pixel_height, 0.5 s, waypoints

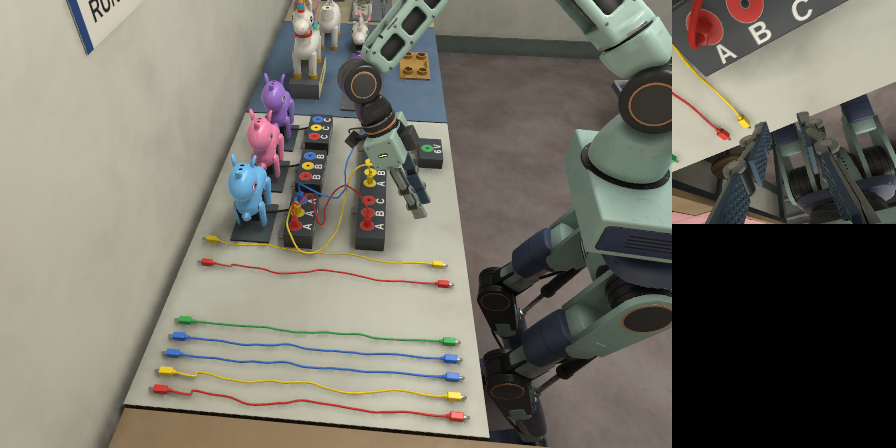R 173 651 731, 47 87 -14, 29 -1 96, 34. Base. Camera 749, 0 70 72, 100 -1 0

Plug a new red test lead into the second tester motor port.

R438254073493482471500 B500500500
